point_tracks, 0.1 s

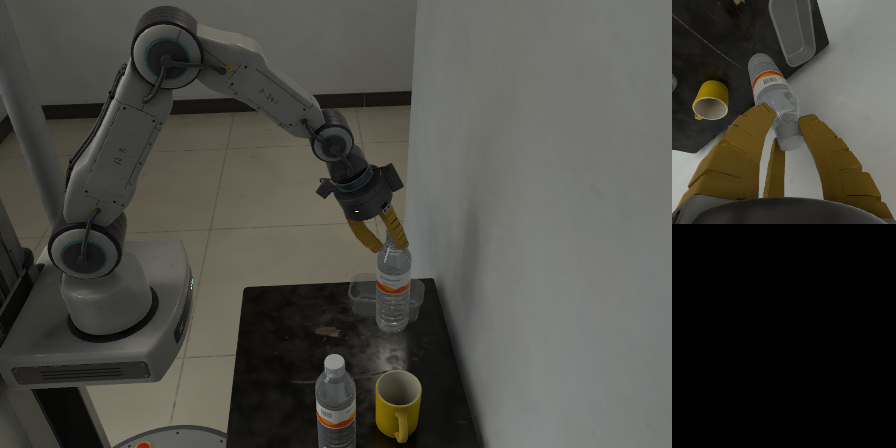R 99 29 1056, 44 68 59, 28 -73 62, 33. Camera 1695, -2 -81 -59
0: (362.4, 191.8, 0.985)
1: (386.9, 250.6, 1.040)
2: (393.5, 228.5, 1.073)

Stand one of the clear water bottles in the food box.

0: (369.5, 169.5, 1.006)
1: (394.9, 220.6, 1.074)
2: (396.6, 212.1, 1.087)
